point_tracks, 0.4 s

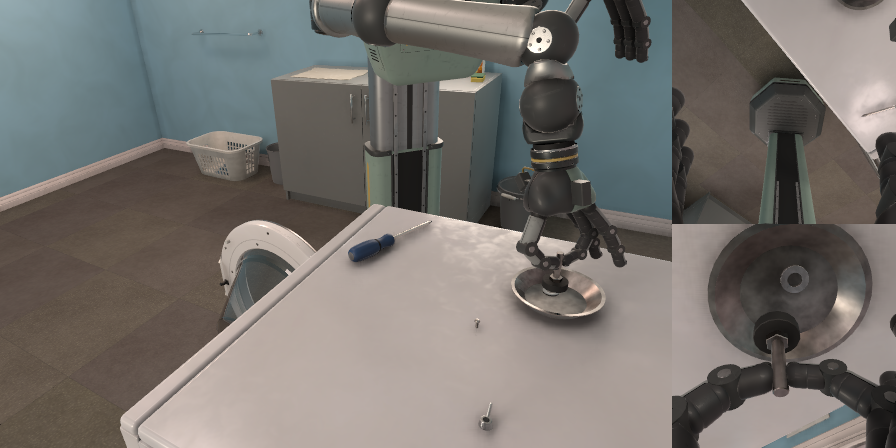R 327 61 704, 18 95 24, 95 -23 20, 4, tips 0 -14 129, 23 78 145, 0 8 130, -23 78 145. L 406 -268 772, 6 89 46, -97 16 -18, 126, tips 0 76 145, 23 -74 147, 0 -74 147, -23 -74 147. Camera 472, -6 -89 -46
0: (555.3, 184.5, 0.675)
1: (553.9, 267.3, 0.701)
2: (568.2, 263.2, 0.706)
3: (0.000, -0.014, 0.129)
4: (0.023, 0.078, 0.145)
5: (0.000, 0.008, 0.130)
6: (-0.023, 0.078, 0.145)
10: (605.3, -31.4, 0.716)
11: (549.6, 58.5, 0.759)
12: (630.5, 49.3, 0.785)
13: (0.000, 0.076, 0.145)
14: (0.023, -0.074, 0.147)
15: (0.000, -0.074, 0.147)
16: (-0.023, -0.074, 0.147)

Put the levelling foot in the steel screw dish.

0: (563.9, 191.3, 0.672)
1: (563.6, 274.0, 0.698)
2: (575.5, 270.6, 0.702)
3: (0.000, -0.010, 0.127)
5: (0.000, 0.000, 0.125)
6: (-0.023, 0.077, 0.146)
10: (605.1, -31.5, 0.716)
11: (549.3, 58.4, 0.759)
12: (630.2, 49.3, 0.785)
